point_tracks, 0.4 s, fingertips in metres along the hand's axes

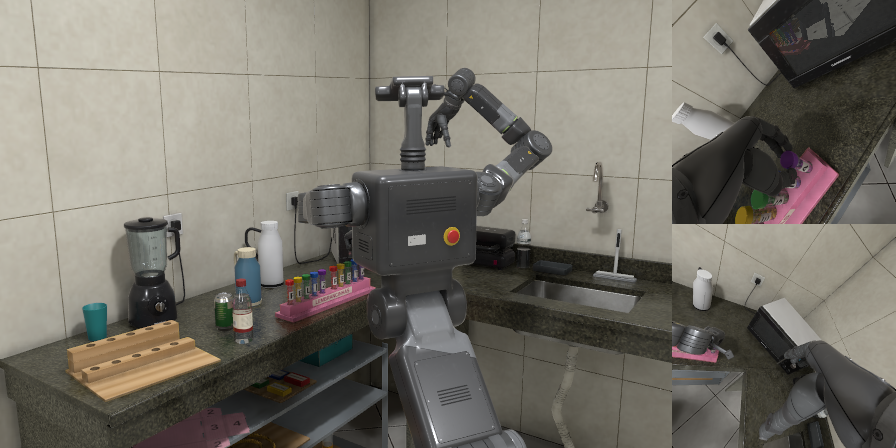R 340 -270 2067, 2 98 19, -40 -17 90, 96, tips 15 -12 123, 21 106 124, 4 106 125, -13 107 122, -28 104 102. L 89 121 2231, 1 98 19, 49 16 -86, 23, tips 15 -27 124, 24 -66 126, 6 -65 125, -10 -43 55, -22 -42 51. Base. Camera 681, -1 -98 -19
0: (438.0, 105.2, 2.044)
1: (447.2, 142.8, 2.014)
2: (428.1, 141.0, 2.119)
3 thumb: (0.015, -0.012, 0.123)
4 index: (0.021, 0.106, 0.124)
5 middle: (0.004, 0.106, 0.125)
6 ring: (-0.013, 0.107, 0.122)
7 little: (-0.028, 0.104, 0.102)
10: (359.6, 224.0, 2.208)
11: (362.9, 258.1, 2.212)
12: (356.6, 255.5, 2.249)
13 thumb: (0.015, -0.027, 0.124)
14 index: (0.024, -0.066, 0.126)
15 middle: (0.006, -0.065, 0.125)
16 ring: (-0.010, -0.043, 0.055)
17 little: (-0.022, -0.042, 0.051)
base: (0.000, 0.000, 0.000)

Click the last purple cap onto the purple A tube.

0: (437.9, 105.2, 2.044)
1: (447.1, 142.8, 2.014)
2: (428.1, 141.1, 2.119)
10: (358.2, 219.3, 2.202)
11: (362.0, 253.6, 2.205)
12: (354.9, 250.8, 2.247)
13 thumb: (0.015, -0.024, 0.124)
14 index: (0.024, -0.069, 0.126)
15 middle: (0.006, -0.069, 0.125)
16 ring: (-0.010, -0.039, 0.059)
17 little: (-0.021, -0.040, 0.056)
